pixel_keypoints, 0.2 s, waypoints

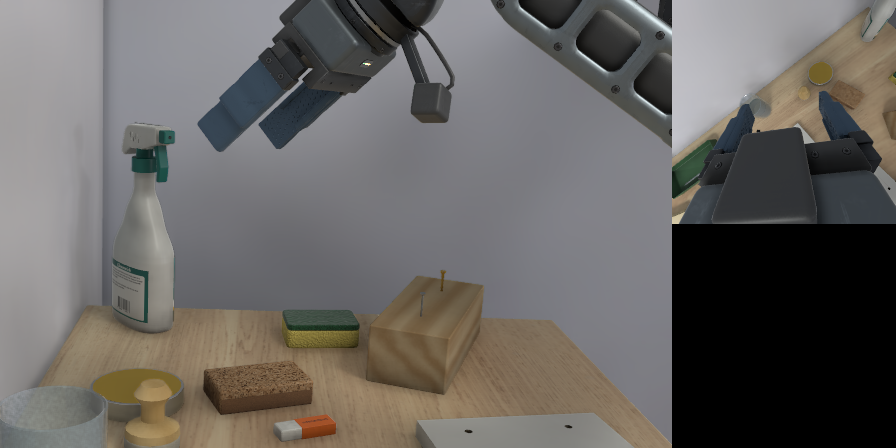R -69 -78 730, -72 60 35, 37 -10 92, 94. Camera 410, 6 -97 -22

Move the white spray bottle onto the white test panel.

R517247578377362570430364564
